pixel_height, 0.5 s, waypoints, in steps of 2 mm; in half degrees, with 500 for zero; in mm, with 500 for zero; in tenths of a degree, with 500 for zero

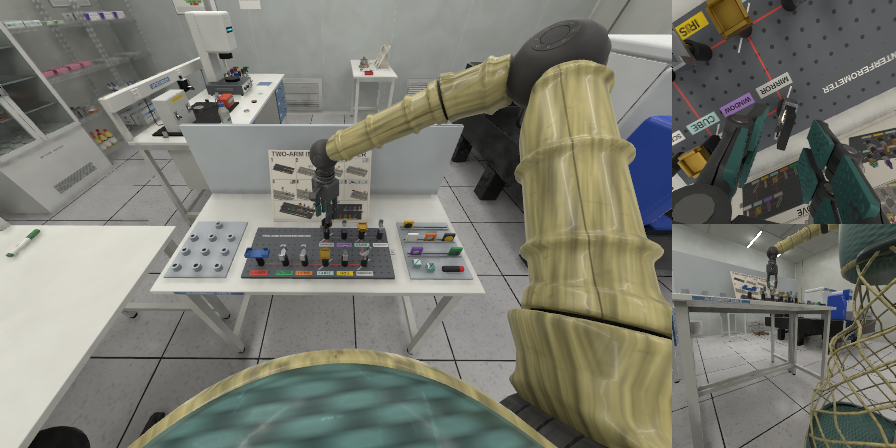R -35 551 604, 0 100 0, -71 0 70, 40. Base. Camera 1558, 0 71 71, 100 0 0

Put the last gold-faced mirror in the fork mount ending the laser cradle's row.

R348206518499514500499 B500500500
